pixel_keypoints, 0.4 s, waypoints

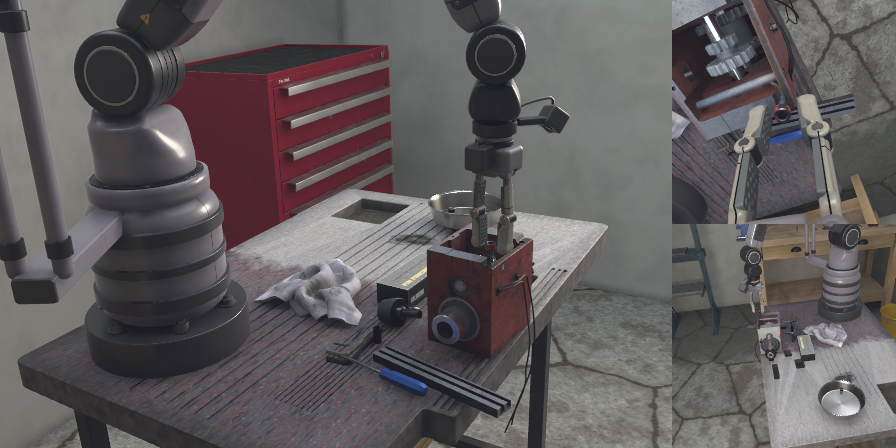R 173 12 791, 6 94 35, 69 21 -69, 20. Camera 441, -6 -94 -34

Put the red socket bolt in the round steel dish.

R656356501653504505654524494
